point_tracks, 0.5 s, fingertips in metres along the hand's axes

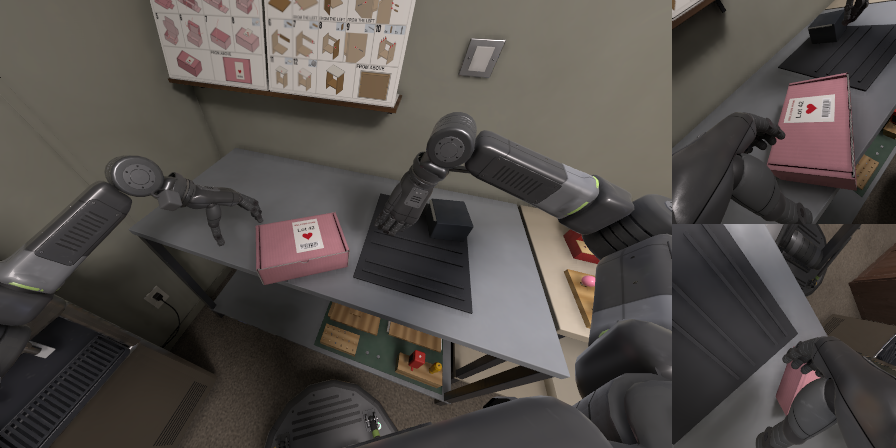R 151 -40 562, -13 -4 99, -26 97 0, 90, tips 15 -6 124, 21 99 125, 4 100 125, -12 99 122, -28 98 106. L -237 12 555, 16 75 64, -70 54 -47, 90, tips 15 6 124, 21 -99 125, 4 -100 125, -13 -100 122, -28 -98 106. Base. Head -12 44. Camera 1381, 1 -68 -73
0: (419.3, 205.2, 0.444)
1: (400.7, 186.1, 0.562)
2: (389.4, 228.4, 0.562)
3 thumb: (0.015, -0.006, 0.124)
4 index: (0.021, 0.099, 0.125)
5 middle: (0.004, 0.100, 0.125)
6 ring: (-0.012, 0.099, 0.122)
7 little: (-0.028, 0.098, 0.106)
10: (215.1, 186.1, 0.478)
11: (218.4, 240.5, 0.529)
12: (258.3, 216.0, 0.581)
13 thumb: (0.015, 0.006, 0.124)
14 index: (0.021, -0.099, 0.125)
15 middle: (0.004, -0.100, 0.125)
16 ring: (-0.013, -0.100, 0.122)
17 little: (-0.028, -0.098, 0.106)
base: (0.000, 0.000, 0.000)
head: (-0.208, 0.777)

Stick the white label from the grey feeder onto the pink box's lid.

0: (429.4, 201.5, 0.436)
1: (408.4, 183.1, 0.555)
2: (397.0, 225.9, 0.555)
5 middle: (0.004, 0.099, 0.125)
7 little: (-0.028, 0.100, 0.105)
10: (166.1, 191.2, 0.427)
11: (186.1, 251.7, 0.478)
12: (225.2, 217.0, 0.535)
13 thumb: (0.015, 0.005, 0.124)
14 index: (0.021, -0.098, 0.125)
17 little: (-0.028, -0.100, 0.105)
